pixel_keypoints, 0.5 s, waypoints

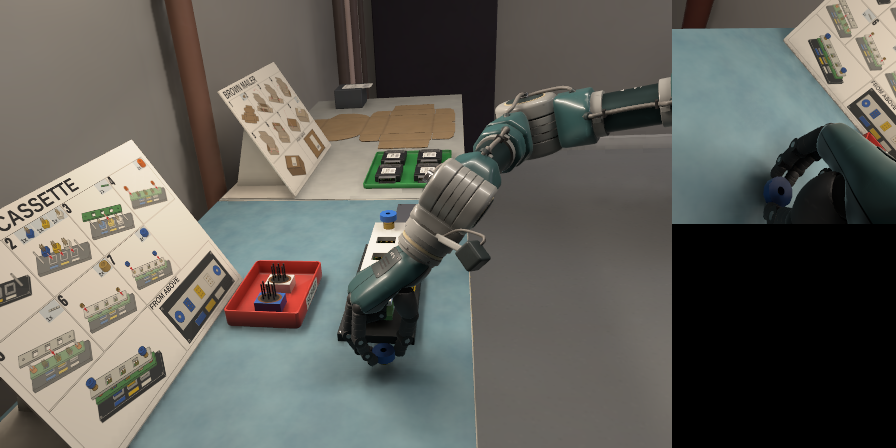R 62 164 700, 9 91 41, -99 14 -9, 22, tips 15 27 125, 24 64 125, 6 64 126, -10 40 62, -21 39 56. Base. Camera 1325, -9 -90 -42

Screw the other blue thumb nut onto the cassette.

R534465479550590482530596482t501513497i499495499m500492497r500500496l500501496 B500500500
